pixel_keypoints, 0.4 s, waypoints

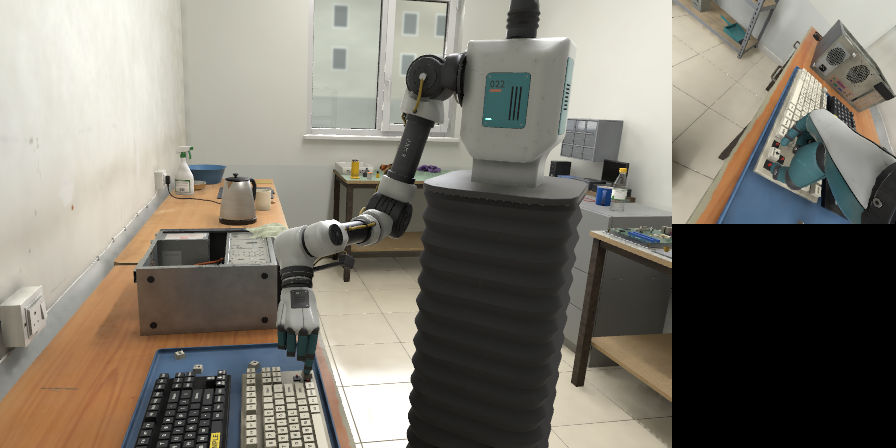R -57 259 948, -4 97 23, 15 24 -96, 16, tips 15 26 124, 15 71 126, 6 43 73, -10 40 66, -22 39 59. Base. Camera 529, 3 -97 -24

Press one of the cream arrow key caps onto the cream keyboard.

R469612517466693513468704519t500500500i500498499m500500501r500500499l500500500 B500500500
